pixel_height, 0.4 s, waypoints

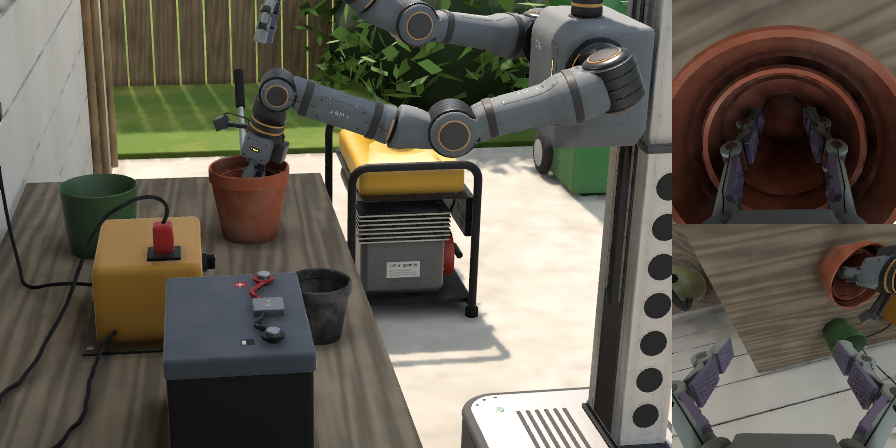R -144 434 2208, -24 95 -18, -5 -20 -98, 106. L -168 690 1990, -29 95 9, 28 0 96, 47. Camera 757, 0 35 94, 100 0 0

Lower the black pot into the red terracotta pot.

R262042324500500500500 L244151165500499500468
